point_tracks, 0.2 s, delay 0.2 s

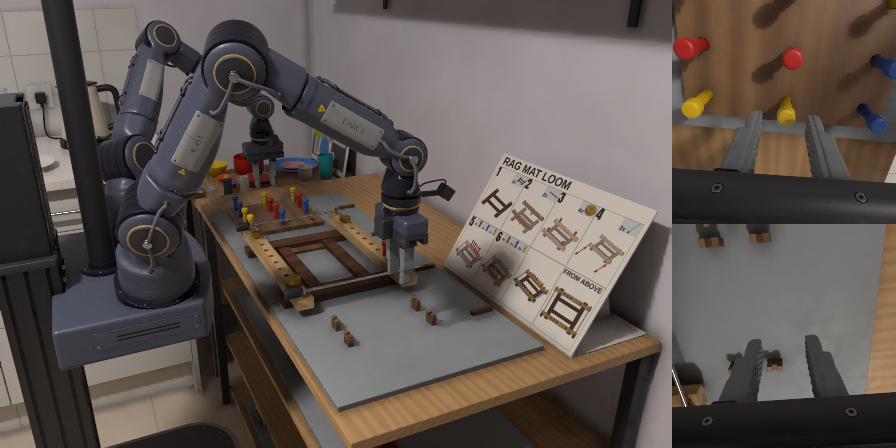R 115 87 1078, 2 93 38, 41 34 -85, 35. L -209 -124 1747, 2 93 38, -92 17 -37, 36. Base. Camera 645, -1 -93 -38
0: (399.9, 209.4, 1.033)
1: (391.0, 265.0, 1.102)
2: (405.9, 277.3, 1.055)
10: (261.5, 141.1, 1.701)
11: (255.0, 182.2, 1.737)
12: (273.1, 179.6, 1.757)
base: (0.000, 0.000, 0.000)

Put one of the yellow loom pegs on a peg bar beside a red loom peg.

0: (400.0, 209.4, 1.033)
1: (391.0, 265.1, 1.102)
2: (406.0, 277.3, 1.055)
10: (260.6, 141.0, 1.707)
11: (254.0, 182.0, 1.743)
12: (272.1, 179.4, 1.763)
